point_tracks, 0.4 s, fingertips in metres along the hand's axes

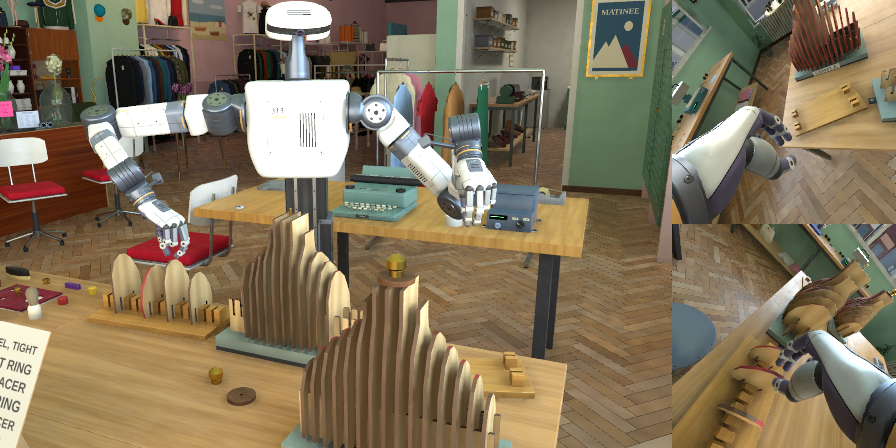R -414 70 1512, 1 97 26, 95 7 -31, 17, tips 15 31 124, 23 63 125, 6 63 125, -10 40 67, -22 39 60. L 307 -13 1377, 1 97 26, -11 -26 96, 23, tips 15 -28 124, 23 -66 126, 6 -66 125, -10 -40 66, -22 -39 60. Base. Camera 637, -1 -97 -26
0: (167.9, 204.6, 1.481)
1: (165.8, 250.0, 1.518)
2: (178.3, 251.2, 1.506)
3 thumb: (0.015, 0.031, 0.124)
4 index: (0.023, 0.063, 0.125)
5 middle: (0.006, 0.063, 0.125)
6 ring: (-0.010, 0.040, 0.067)
7 little: (-0.022, 0.039, 0.060)
10: (469.9, 166.1, 1.346)
11: (464.6, 215.2, 1.398)
12: (470.5, 219.8, 1.357)
13 thumb: (0.015, -0.028, 0.124)
14 index: (0.023, -0.066, 0.126)
15 middle: (0.006, -0.066, 0.125)
16 ring: (-0.010, -0.040, 0.066)
17 little: (-0.022, -0.039, 0.060)
base: (0.000, 0.000, 0.000)

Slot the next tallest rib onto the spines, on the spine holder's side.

0: (168.8, 215.5, 1.488)
1: (166.5, 260.6, 1.524)
2: (179.1, 261.8, 1.513)
7 little: (-0.021, 0.039, 0.059)
10: (469.9, 166.1, 1.346)
11: (464.5, 215.2, 1.398)
12: (470.5, 219.8, 1.357)
13 thumb: (0.015, -0.027, 0.125)
16 ring: (-0.010, -0.040, 0.067)
17 little: (-0.021, -0.039, 0.060)
